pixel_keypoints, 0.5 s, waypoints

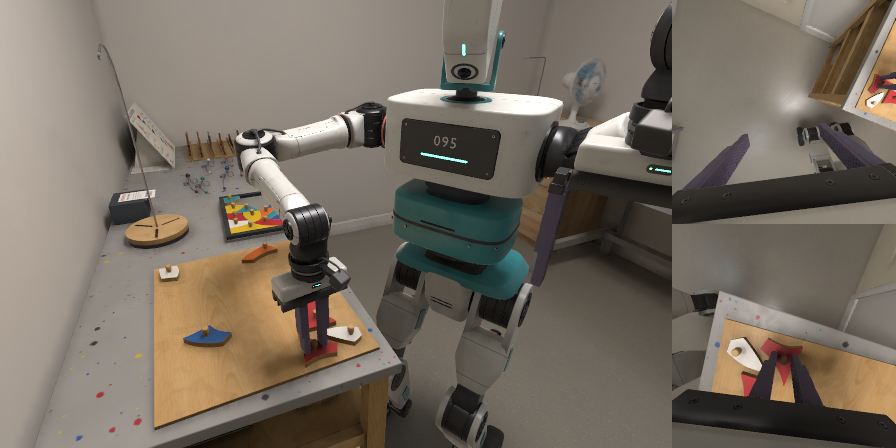R -43 230 724, 2 89 46, -86 25 -45, 26. L 300 79 409, 2 89 46, -78 -28 57, 128. Base. Camera 573, -2 -89 -46

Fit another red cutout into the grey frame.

R474601500481671492473677507 L808455500 B500500500
